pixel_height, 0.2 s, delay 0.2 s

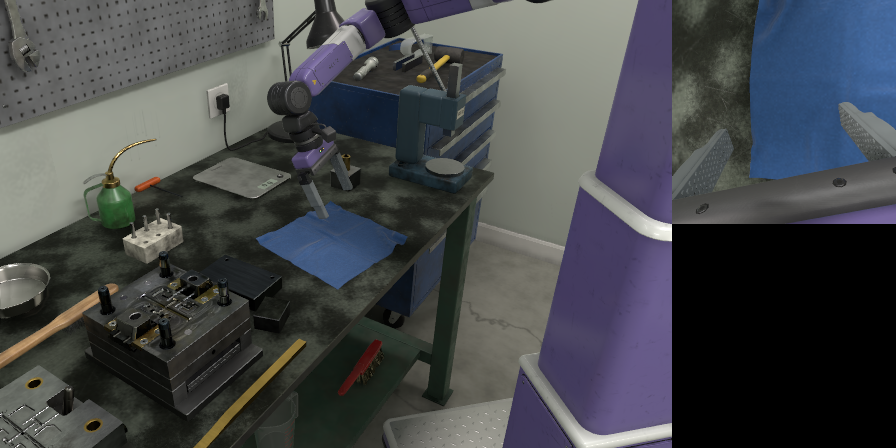R 4 670 1259, 38 92 -3, -47 17 -87, 110. Camera 734, 1 51 86, 100 -1 0

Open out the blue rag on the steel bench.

R359189112530521534500
